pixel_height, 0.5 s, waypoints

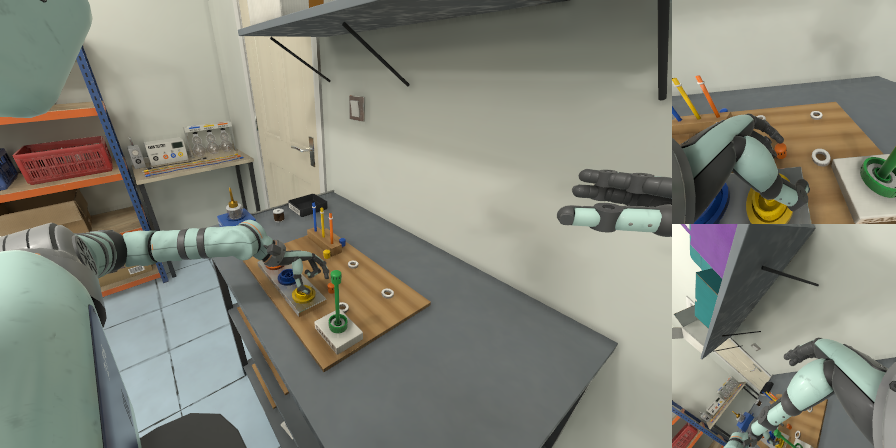R 186 97 211, -74 5 67, 67 6 74, 81, tips 13 -10 103, 18 89 104, 3 90 105. L -61 478 579, 48 78 -40, -61 -3 -79, 39, tips 13 -4 100, 13 -75 101, 6 -36 62. Base. Camera 548, -2 48 88, 100 3 0

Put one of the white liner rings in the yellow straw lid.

R584196452 L335294045508524504492t500496497i500506496 B500500500
